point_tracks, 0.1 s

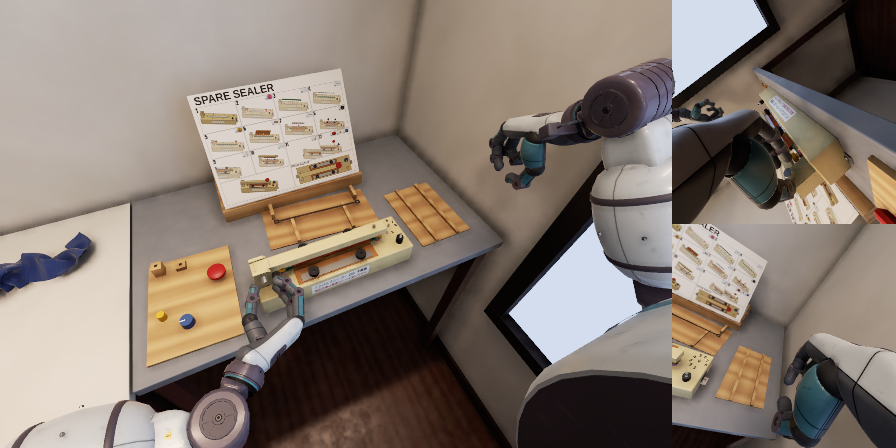R 351 -101 646, 1 66 75, -17 -74 65, 10, tips 24 37 133, 26 80 136, 9 55 92. L -144 137 646, -36 -70 62, -92 15 -36, 26, tips 21 -34 153, 33 -81 154, 9 -81 154. Base. Head -24 48. Camera 1497, 0 -66 -75
0: (530.5, 122.6, 0.556)
1: (507.3, 179.2, 0.636)
2: (499.8, 169.9, 0.656)
3: (0.024, 0.037, 0.133)
4: (0.026, 0.080, 0.136)
5: (0.009, 0.055, 0.092)
10: (280.3, 342.9, 0.572)
11: (254.7, 291.4, 0.638)
12: (277.0, 286.4, 0.655)
13: (0.021, -0.034, 0.153)
14: (0.033, -0.081, 0.154)
15: (0.009, -0.081, 0.154)
base: (0.000, 0.000, 0.000)
head: (-0.419, 0.845)

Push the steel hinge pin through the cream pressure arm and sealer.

0: (530.4, 122.5, 0.556)
1: (507.2, 179.2, 0.636)
2: (499.8, 169.9, 0.656)
10: (286.3, 346.0, 0.570)
11: (260.0, 294.1, 0.636)
12: (282.3, 289.0, 0.653)
13: (0.021, -0.035, 0.153)
15: (0.009, -0.082, 0.154)
